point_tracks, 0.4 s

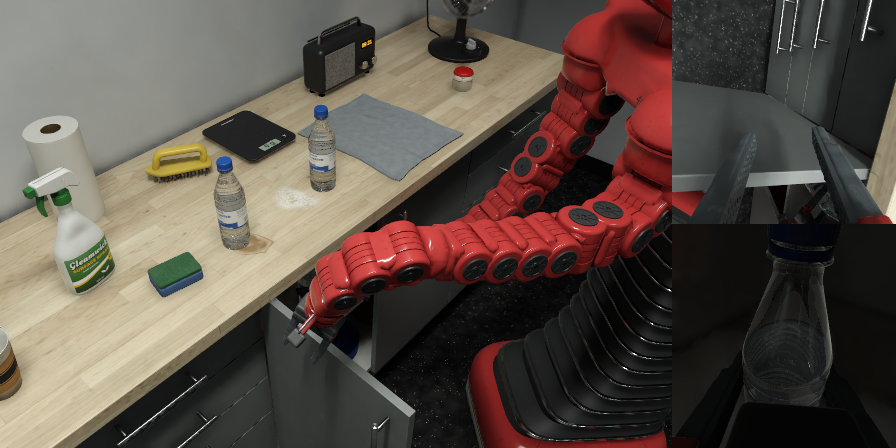R -86 156 1623, -92 13 37, 21 -63 75, 61. L -65 232 1123, -30 60 74, -83 -55 11, 52. Camera 1797, -1 -76 -64
0: (344.3, 276.2, 1.578)
1: (299.4, 291.3, 1.592)
2: (306.9, 270.2, 1.653)
10: (318.2, 315.7, 1.035)
11: (284.6, 336.1, 1.128)
12: (316.1, 358.1, 1.119)

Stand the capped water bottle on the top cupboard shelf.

0: (344.5, 279.2, 1.586)
1: (300.2, 293.5, 1.603)
2: (307.2, 273.9, 1.659)
10: (318.4, 315.7, 1.035)
11: (284.8, 336.1, 1.128)
12: (316.3, 358.1, 1.119)
